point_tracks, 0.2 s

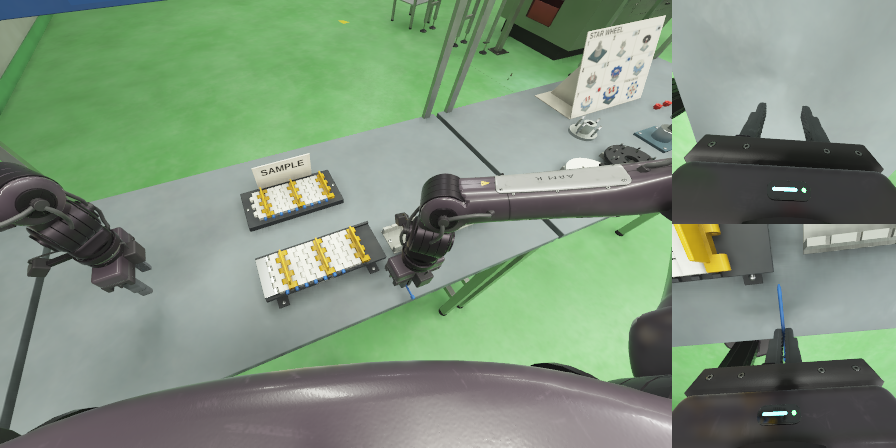R 166 139 644, 0 56 83, 93 -30 20, 3. L -423 121 588, -1 56 83, -40 -76 52, 50. Base. Camera 666, 0 -56 -83
0: (416.0, 257.6, 0.545)
1: (399.4, 282.0, 0.641)
2: (407.9, 278.6, 0.646)
10: (105.1, 251.7, 0.489)
11: (143.1, 264.3, 0.606)
12: (144.0, 291.5, 0.570)
base: (0.000, 0.000, 0.000)

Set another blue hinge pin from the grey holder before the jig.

0: (393.8, 265.3, 0.535)
1: (381.0, 288.6, 0.632)
2: (388.5, 285.7, 0.636)
10: (105.1, 251.6, 0.489)
11: (143.0, 264.3, 0.606)
12: (144.0, 291.5, 0.570)
